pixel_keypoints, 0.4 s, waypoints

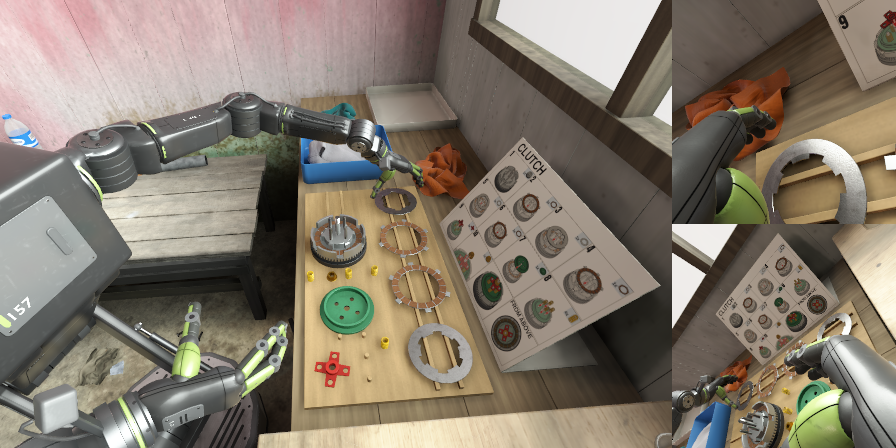R -132 130 453, 14 -60 79, 97 25 3, 96, tips 15 -12 123, 21 106 124, 4 106 125, -13 107 122, -28 104 102. L 177 -96 988, 5 72 69, -95 26 -19, 96, tips 15 26 114, 22 -120 115, 4 -121 117, -12 -121 113, -29 -118 92. Base. Camera 1477, -4 -73 -69

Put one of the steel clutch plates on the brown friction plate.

R358783499359627500443659499 L562406515t500499501i500500500m500499500r500501501l499500500 B500500500
